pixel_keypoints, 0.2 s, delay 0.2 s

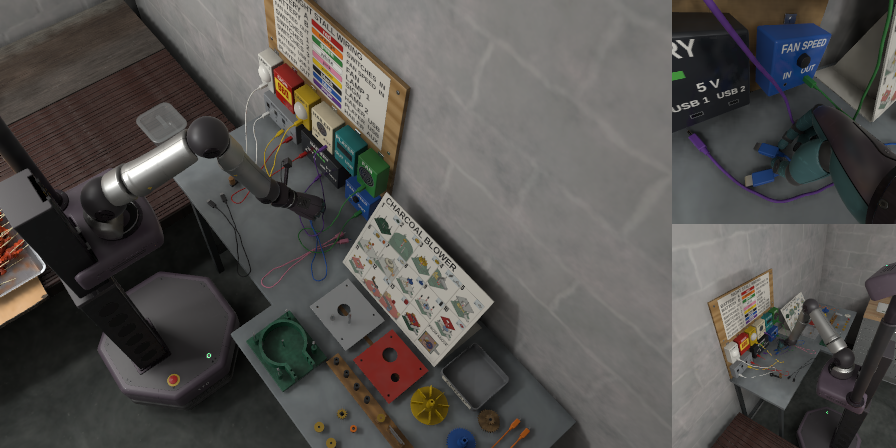R -69 -61 1898, 11 11 99, 96 26 -13, 6, tips 15 32 124, 16 61 126, 6 44 74, -10 40 66, -21 39 60. Base. Camera 1634, 1 -50 -87

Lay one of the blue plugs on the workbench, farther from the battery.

R472462500475470500481472500t500505500i500494500m500500500r500500500l500500500 B500500500
